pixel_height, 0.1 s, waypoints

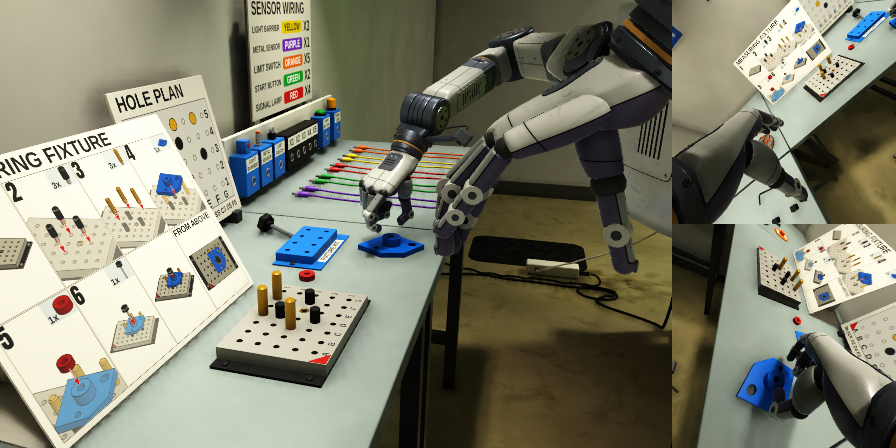R 93 376 1041, -1 100 0, -73 0 -68, 29, tips 16 16 107, 16 77 107, 6 43 74, -10 40 66, -21 39 59. L 144 162 417, 0 100 0, 91 0 -42, 96, tips 15 12 123, 21 -106 124, 4 -106 125, -13 -107 122, -28 -104 102. Base. Camera 415, 0 33 94, 100 1 0

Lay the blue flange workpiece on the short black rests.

R388229038500500499501t499500500i500500500m500500499r500500499l500500499 L534243253500499499500 B500500500
